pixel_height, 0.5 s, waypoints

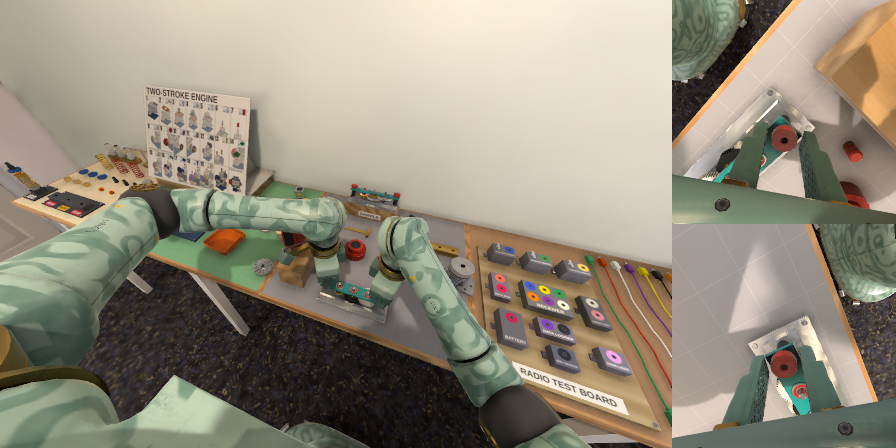R 115 502 254, -1 100 -1, -55 -2 -83, 30. L -27 498 306, -1 100 0, -19 0 98, 31. Base. Head 20 45. Camera 560, 0 71 71, 100 0 0

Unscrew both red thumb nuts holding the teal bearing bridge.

R383296058501466501470 L325277062500466500469 B500500500
